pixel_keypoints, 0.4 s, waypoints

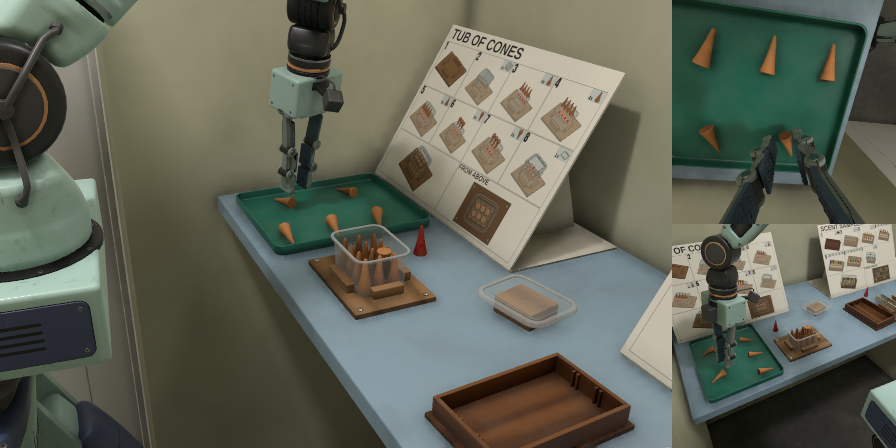R -64 -75 1150, -12 84 52, -70 29 -65, 23. Camera 476, 0 -91 -42

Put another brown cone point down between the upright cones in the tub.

R467358512470451513449463511
